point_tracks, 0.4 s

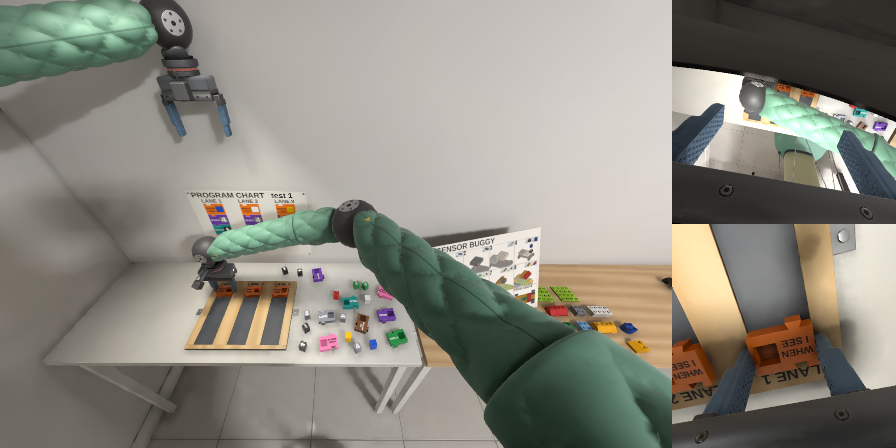R -420 244 852, -4 78 63, -100 -3 -2, 57. L -342 -243 584, -1 78 63, 100 1 0, 110. Camera 759, 1 -77 -63
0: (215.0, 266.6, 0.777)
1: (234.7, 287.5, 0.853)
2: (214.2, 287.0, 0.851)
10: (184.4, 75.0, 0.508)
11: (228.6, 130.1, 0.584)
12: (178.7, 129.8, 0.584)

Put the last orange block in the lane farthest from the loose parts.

0: (213.9, 267.0, 0.779)
1: (233.3, 287.6, 0.854)
2: (215.7, 287.6, 0.854)
10: (184.6, 75.2, 0.509)
11: (228.8, 130.2, 0.585)
12: (178.9, 129.9, 0.585)
